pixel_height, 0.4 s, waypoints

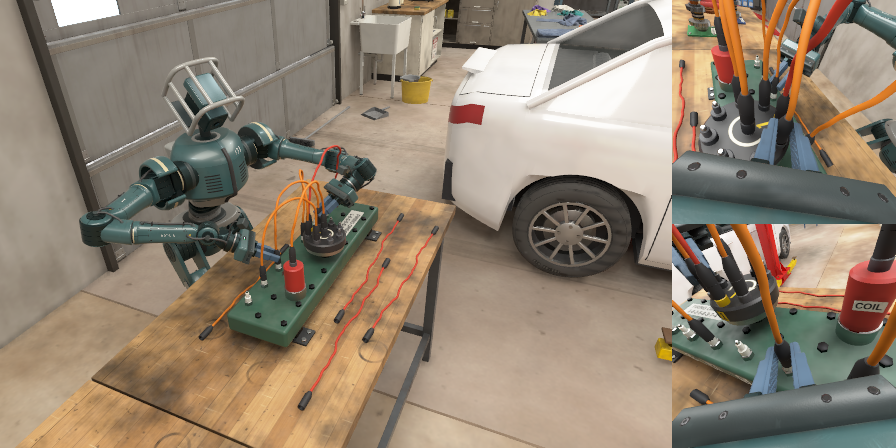R -203 850 1197, 88 46 9, 10 -1 -100, 18. L -69 781 1327, -71 47 -52, -58 2 81, 18. Base. Camera 990, -1 53 85, 100 2 0

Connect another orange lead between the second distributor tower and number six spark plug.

R275263109501500505482 L319221178505501499482 B500500500
